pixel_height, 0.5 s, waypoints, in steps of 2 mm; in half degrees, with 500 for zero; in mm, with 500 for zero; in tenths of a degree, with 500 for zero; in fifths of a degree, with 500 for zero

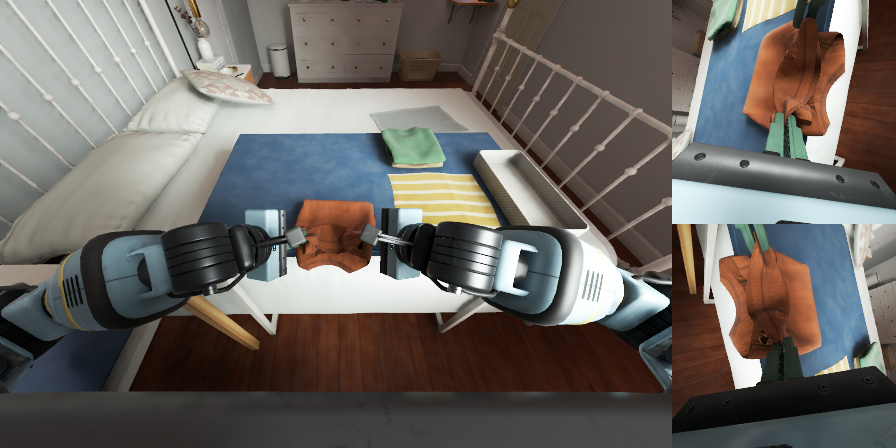R 67 373 267, -41 67 62, 1 -67 74, 4. L -74 374 264, 41 67 61, 0 67 -74, 4. Base. Head 0 52. Camera 1229, 0 78 62, 100 0 0

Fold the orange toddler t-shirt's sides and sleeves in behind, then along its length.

R371244417505500499501 L296245416504500500501 B500500500
